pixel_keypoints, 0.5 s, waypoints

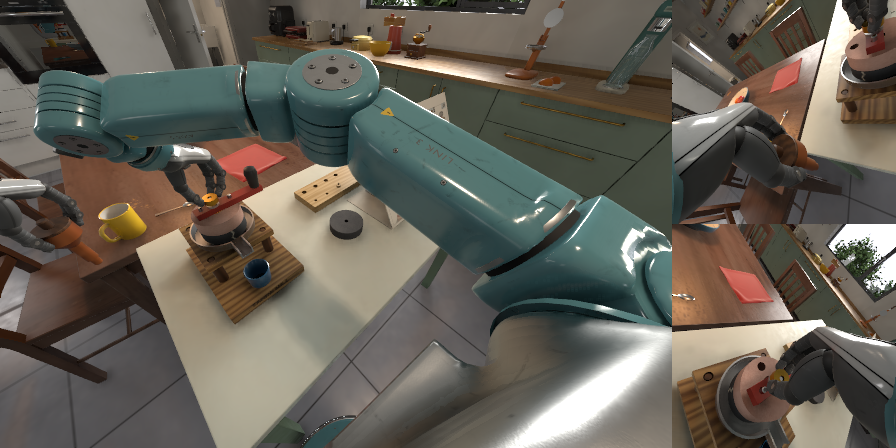R -268 -58 465, -1 70 72, 29 -68 67, 20, tips 18 30 123, 21 63 124, 4 67 124. L -502 13 408, 0 70 71, 2 71 -70, 46, tips 16 -14 124, 20 -74 125, 4 -75 125. Base. Camera 493, 0 -70 -71

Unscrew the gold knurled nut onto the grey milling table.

R343374499371463510371453488t498521493i500489496m500493497 L154424499214525513237495487t502472494i499517496m500510498 B500500500
